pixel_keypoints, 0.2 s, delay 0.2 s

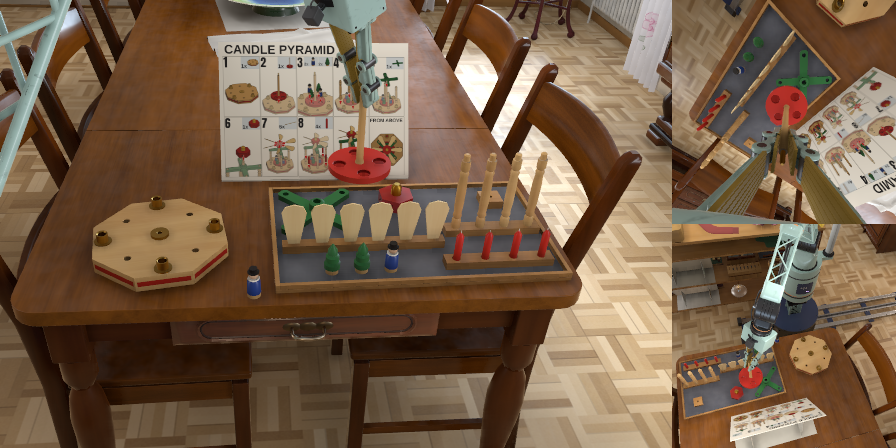R 52 -244 1240, 21 65 73, -65 -46 60, 14. Base. Camera 1544, 4 -82 -57

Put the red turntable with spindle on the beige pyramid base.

R446219472466309477459303470
